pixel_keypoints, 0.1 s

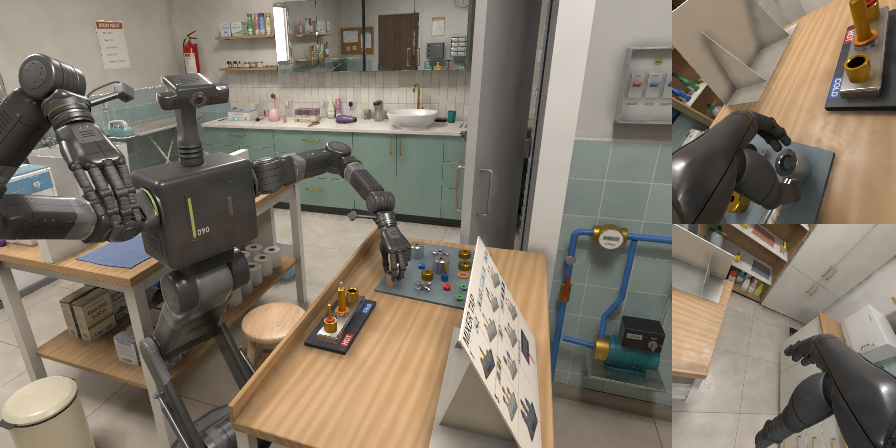R -357 -27 743, 4 93 37, 72 23 -65, 96, tips 15 -12 123, 21 106 124, 4 106 125, -13 107 122, -28 104 102. L 166 148 1368, 4 96 27, -33 -24 91, 48, tips 15 -15 125, 24 -78 126, 6 -78 125, -10 -40 66, -21 -39 59. Base. Camera 703, -4 -93 -37

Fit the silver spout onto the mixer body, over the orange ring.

R264364500 L554515500550567497558577503t500494500i500506500m500505500r500500500l500500499 B500500500
